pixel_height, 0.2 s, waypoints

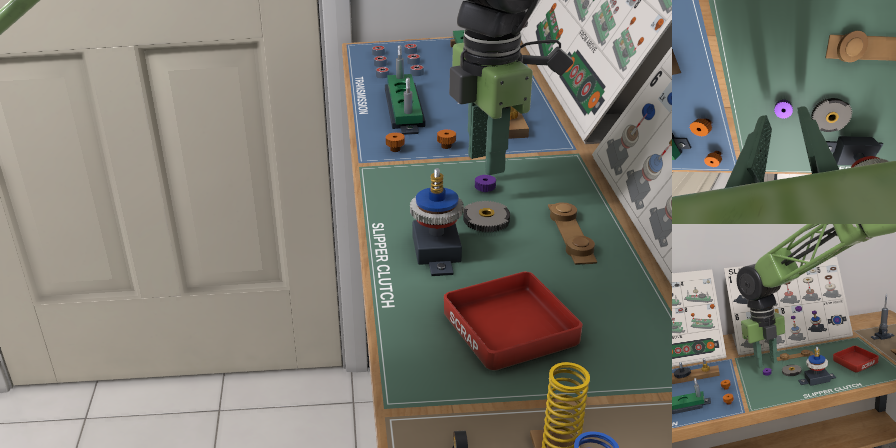R 156 498 918, 0 100 0, 31 0 -95, 35. Camera 534, -3 53 85, 100 6 0

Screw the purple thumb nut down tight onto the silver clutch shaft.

R485167030500491500500
